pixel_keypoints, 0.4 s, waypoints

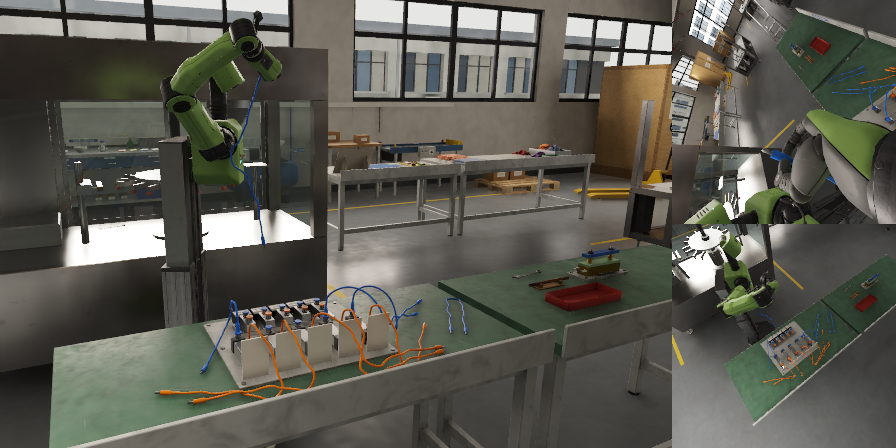R -221 -477 1660, -33 -7 94, 79 53 32, 0, tips 17 37 105, 19 56 107, 7 46 62, -11 43 55. Base. Camera 1629, 1 -97 -24

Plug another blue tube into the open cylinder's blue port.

R436256500424264499432273501t504525482i506475478m500500499r500501500 B500500500
